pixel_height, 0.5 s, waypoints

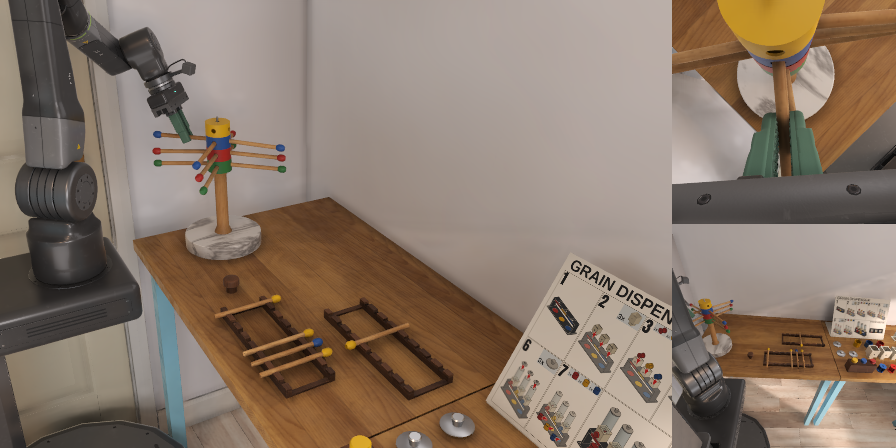R -344 523 1528, 39 92 -7, -16 0 -99, 9. Camera 800, 1 44 90, 100 -2 0

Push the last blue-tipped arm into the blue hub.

R185134280500499500517
